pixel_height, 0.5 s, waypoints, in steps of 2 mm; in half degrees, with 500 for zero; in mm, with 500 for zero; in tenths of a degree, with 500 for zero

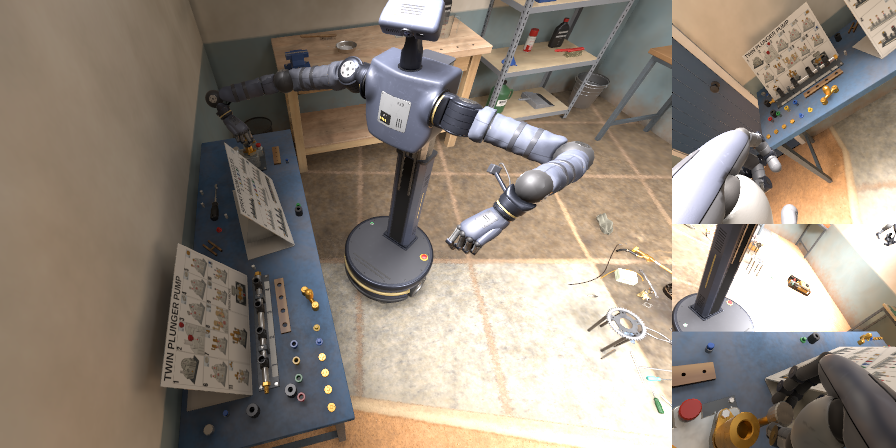R -450 896 1234, 0 100 0, 82 0 -57, 18, tips 15 31 124, 24 62 125, 6 64 125, -10 40 60, -21 39 54. L 316 706 495, 0 100 0, 95 0 32, 23, tips 17 -21 106, 16 -73 108, 6 -44 74, -10 -40 66, -21 -39 60. Base. Camera 1860, -3 77 63, 100 4 0

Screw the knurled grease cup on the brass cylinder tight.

R245142482500594500485t502520494i499494498m500491497r500501496l500502497 L463245577500500500501t499501501i500500500m500500500r500500500l500500500 B500500500
